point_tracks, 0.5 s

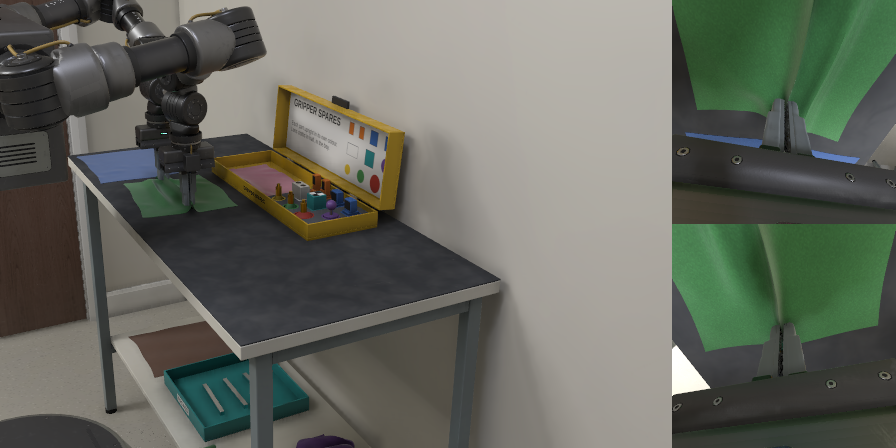R -325 -55 1803, -2 93 37, 88 -15 44, 2. L -414 -119 1963, -2 93 36, -88 15 -44, 3. Base. Camera 1436, 2 -93 -36
0: (185.2, 145.6, 1.759)
1: (182.7, 198.8, 1.798)
2: (192.4, 197.5, 1.808)
10: (159.7, 124.4, 1.920)
11: (157.7, 173.8, 1.958)
12: (167.0, 172.7, 1.968)
base: (0.000, 0.000, 0.000)

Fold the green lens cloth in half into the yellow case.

0: (184.8, 119.1, 1.739)
1: (182.4, 173.6, 1.778)
2: (191.9, 172.4, 1.787)
10: (158.5, 100.5, 1.899)
11: (157.1, 150.8, 1.938)
12: (165.3, 149.9, 1.947)
